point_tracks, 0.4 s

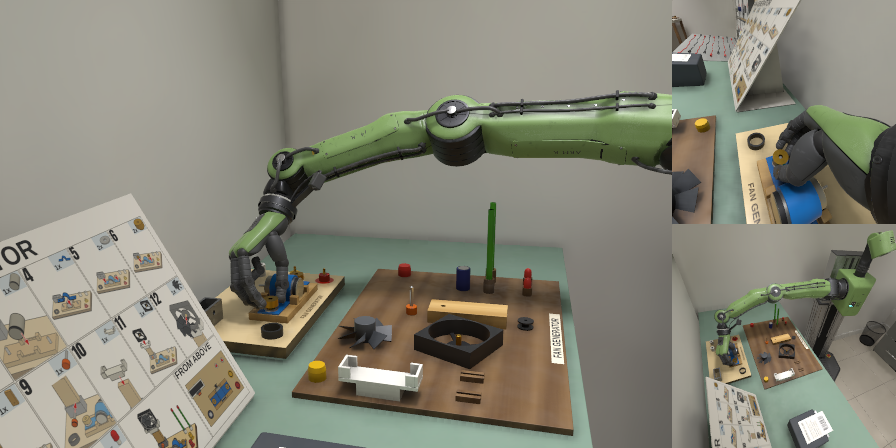R -106 116 987, 26 96 -8, -83 18 -53, 22, tips 13 28 124, 25 65 125, 6 63 124, -10 43 56. Base. Camera 428, -3 -96 -27
0: (249.2, 223.3, 0.996)
1: (279.6, 293.4, 0.998)
2: (256.2, 299.8, 0.976)
3: (0.013, 0.028, 0.124)
4: (0.025, 0.065, 0.125)
5: (0.006, 0.063, 0.124)
6: (-0.010, 0.043, 0.056)
base: (0.000, 0.000, 0.000)

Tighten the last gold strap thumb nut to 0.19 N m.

0: (254.0, 222.6, 0.964)
1: (278.9, 291.6, 1.005)
2: (256.6, 302.4, 0.964)
3: (0.015, 0.023, 0.124)
4: (0.024, 0.070, 0.125)
5: (0.006, 0.070, 0.125)
6: (-0.010, 0.040, 0.065)
